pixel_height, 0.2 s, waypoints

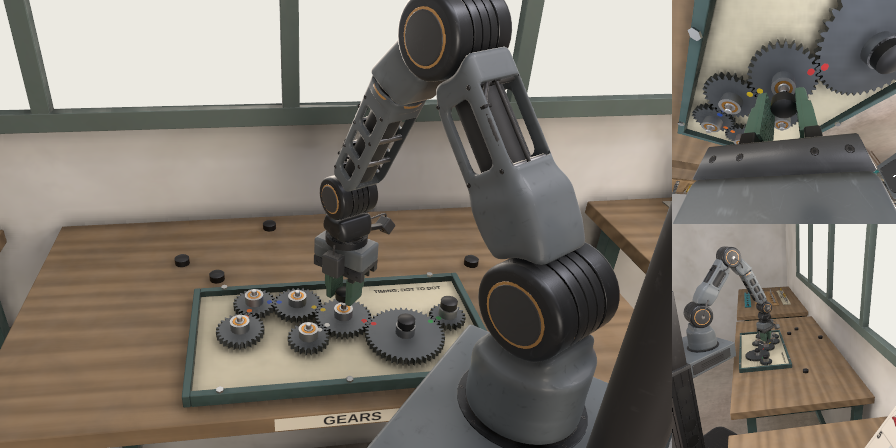R 27 627 836, -1 100 -1, 83 0 -56, 29. Base. Camera 710, 1 51 86, 100 -2 0

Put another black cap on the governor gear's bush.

R343295071499500501472
